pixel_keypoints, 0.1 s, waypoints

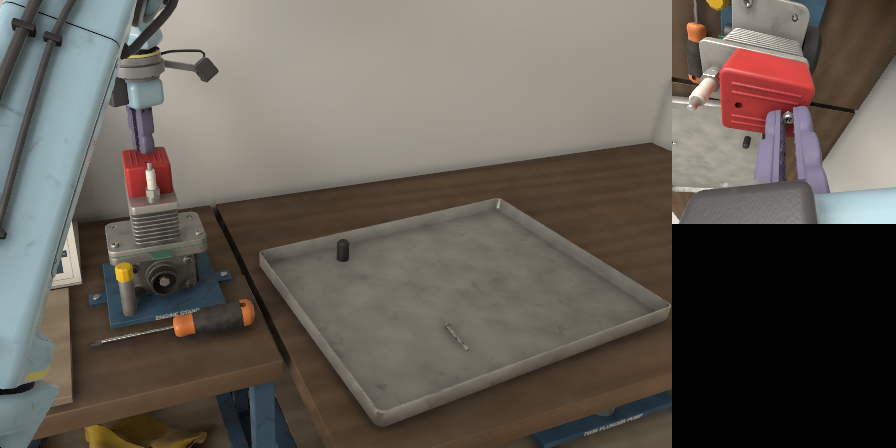R -249 -106 806, -3 88 47, -72 -35 60, 7. Base. Camera 507, 3 -88 -48

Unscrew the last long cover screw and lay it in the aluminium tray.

R295236497312378500304373495 B500500500
